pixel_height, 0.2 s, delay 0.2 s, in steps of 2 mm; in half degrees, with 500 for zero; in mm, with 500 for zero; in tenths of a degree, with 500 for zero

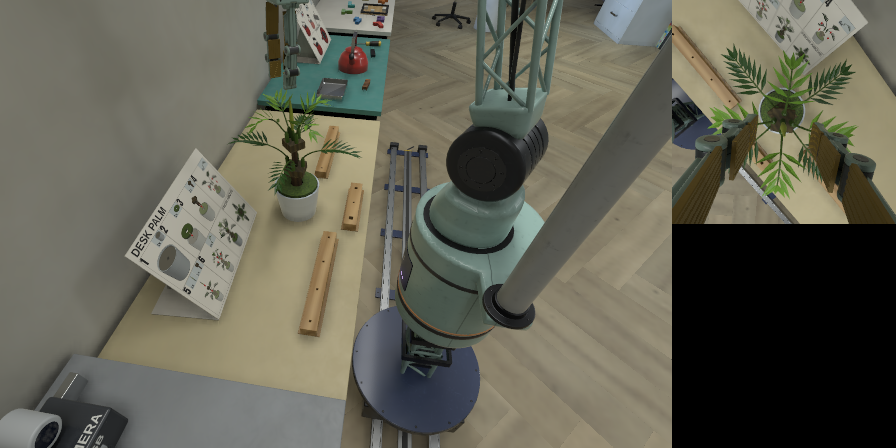R -130 364 874, -7 100 -3, -57 -2 82, 67. Base. Camera 1583, 1 72 69, 100 -2 0

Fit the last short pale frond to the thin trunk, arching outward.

R281060625499500499523 B500500500
